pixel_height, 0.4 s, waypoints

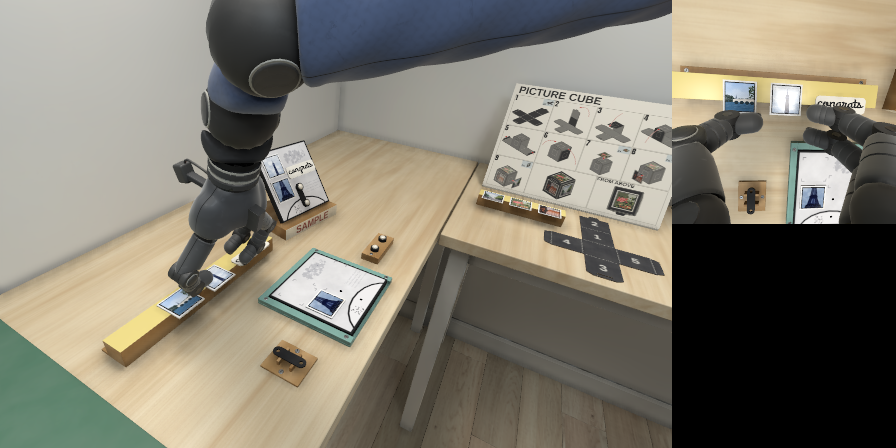R -150 350 423, -22 95 19, 48 -6 87, 47, tips 0 -36 159, 15 34 160, -15 34 160. Base. Camera 415, 4 52 85, 100 -7 0

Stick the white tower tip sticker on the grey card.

R215269050480500477500t500500500i500500500m500500500 B500500500
